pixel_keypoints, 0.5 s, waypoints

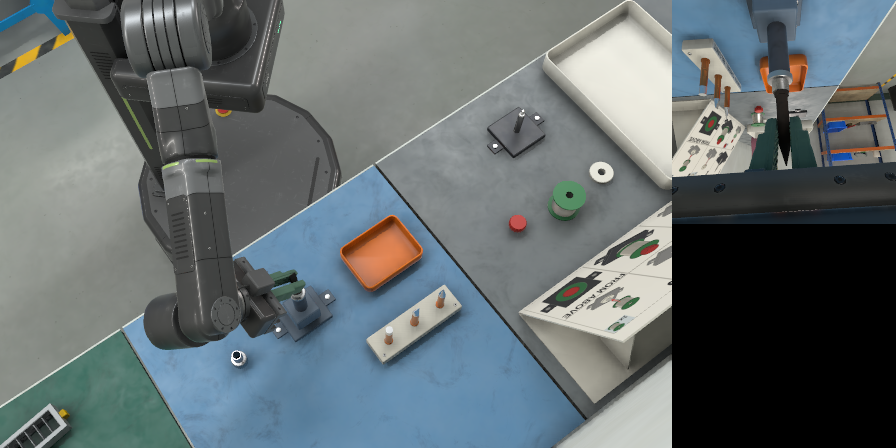R -68 90 1209, 64 -18 75, -60 -72 35, 11. Camera 1312, -5 -40 -91

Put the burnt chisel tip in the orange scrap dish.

R400588456459575466451560463
